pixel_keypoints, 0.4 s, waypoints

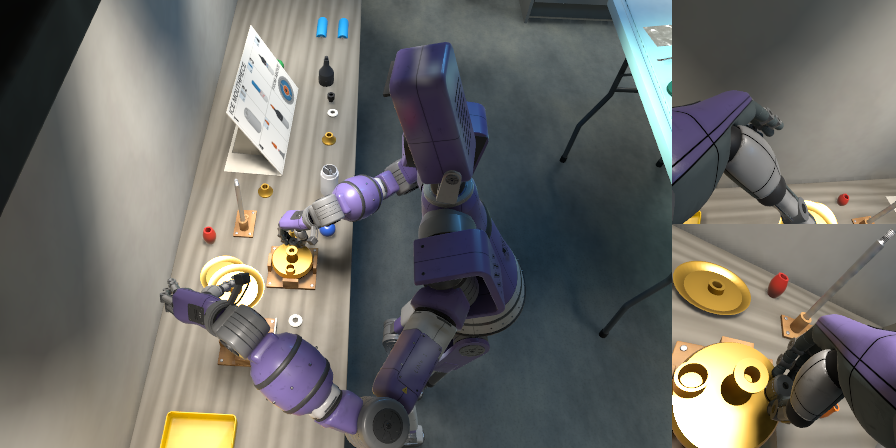R -122 51 1757, -1 59 81, -89 -38 26, 24, tips 14 25 124, 25 64 126, 6 64 126, -10 41 59. L -265 120 1206, -3 -24 97, 100 -1 3, 96, tips 15 12 123, 21 -106 124, 4 -106 125, -13 -107 122. Base. Camera 1522, 2 -59 -81

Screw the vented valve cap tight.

R455488500465520507448530492t501499500i499507499m500506500r500499506 L353623500
